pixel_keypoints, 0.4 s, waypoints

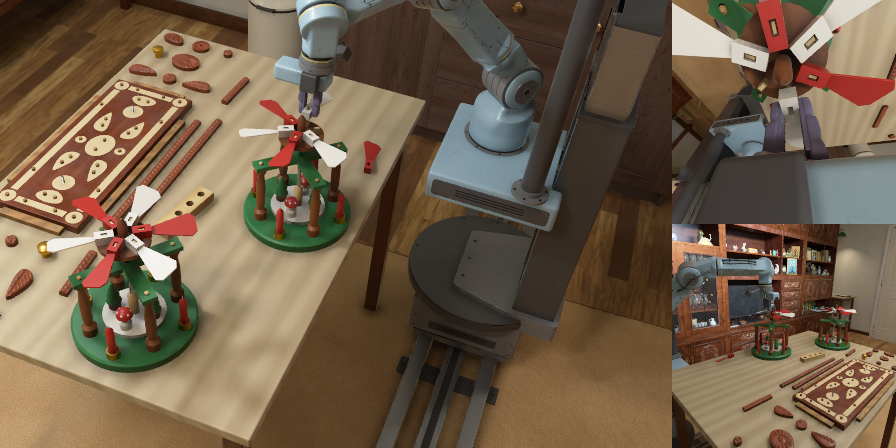R -44 -220 1545, -10 76 64, -93 -30 21, 15. Base. Camera 1163, 8 -72 -69

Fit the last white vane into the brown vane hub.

R482248502481333503471329501 B500500500
